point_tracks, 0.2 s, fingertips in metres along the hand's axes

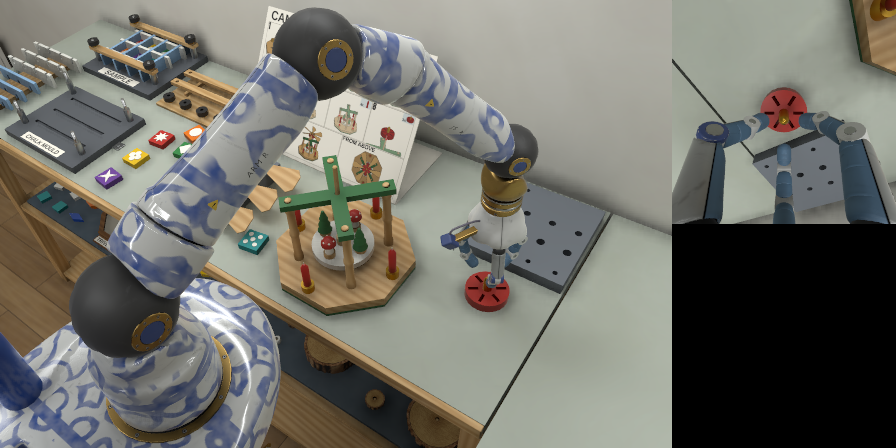R 257 72 1012, 7 69 72, 6 -73 68, 40, tips 0 -28 146, 24 14 146, -24 14 146. Base. Camera 879, -8 -69 -72
0: (497.4, 216.2, 0.925)
1: (490.9, 280.2, 0.991)
2: (486.6, 252.4, 1.032)
3 thumb: (0.000, -0.028, 0.146)
4 index: (0.024, 0.014, 0.146)
5 middle: (-0.024, 0.014, 0.146)
base: (0.000, 0.000, 0.000)

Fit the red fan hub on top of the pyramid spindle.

0: (497.2, 225.0, 0.940)
1: (489.8, 285.5, 1.009)
2: (486.4, 261.3, 1.045)
3 thumb: (0.000, -0.025, 0.146)
4 index: (0.021, 0.012, 0.146)
5 middle: (-0.022, 0.013, 0.146)
